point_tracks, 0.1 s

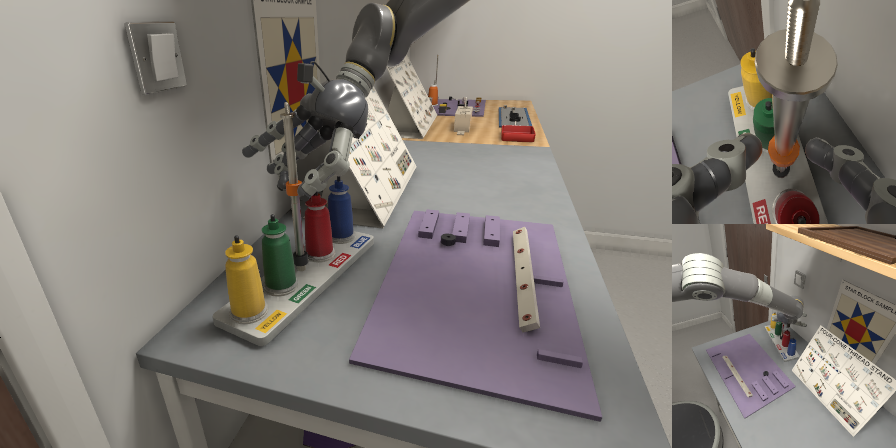R -62 -68 653, -49 87 -6, -64 -31 70, 35, tips 0 -31 176, 30 125 157, 0 28 178, -30 125 157. Base. Camera 404, -4 -90 -44
0: (333.1, 116.5, 0.661)
1: (306.3, 184.7, 0.634)
2: (286.4, 176.4, 0.673)
3: (0.000, -0.031, 0.176)
4: (0.030, 0.125, 0.157)
5: (0.000, 0.028, 0.178)
6: (-0.030, 0.125, 0.157)
base: (0.000, 0.000, 0.000)

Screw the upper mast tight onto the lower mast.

0: (333.5, 116.5, 0.660)
1: (304.2, 184.0, 0.637)
2: (288.0, 177.0, 0.670)
3: (0.000, -0.026, 0.176)
5: (0.000, 0.023, 0.178)
6: (-0.030, 0.124, 0.157)
